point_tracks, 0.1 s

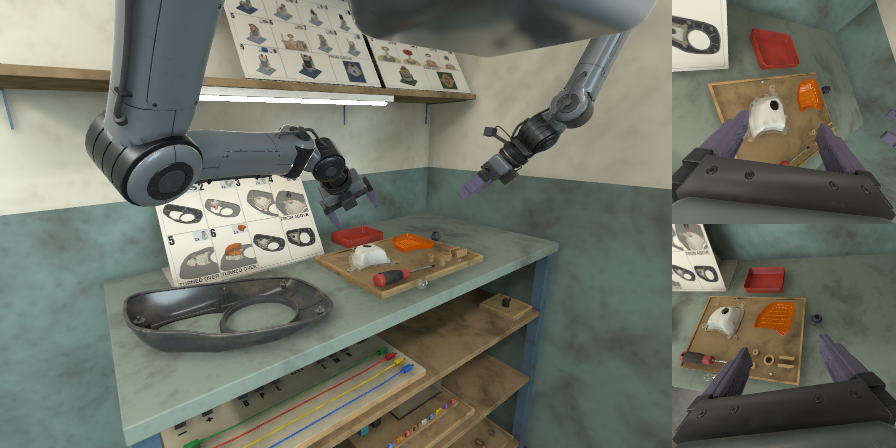R 367 -92 944, -52 57 63, 64 -22 73, 94. L 48 -32 866, 34 46 82, 88 -47 -10, 94. Base. Camera 1217, -2 -96 -26
0: (506.5, 158.9, 0.869)
1: (461.9, 192.5, 0.902)
2: (476.9, 186.4, 0.986)
10: (338.0, 183.3, 0.768)
11: (374.3, 199.1, 0.861)
12: (334.1, 220.9, 0.872)
base: (0.000, 0.000, 0.000)

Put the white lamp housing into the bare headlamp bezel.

0: (506.6, 158.9, 0.868)
1: (462.0, 192.5, 0.902)
2: (477.0, 186.4, 0.986)
10: (336.0, 189.5, 0.782)
11: (377.0, 207.3, 0.858)
12: (335.4, 219.8, 0.896)
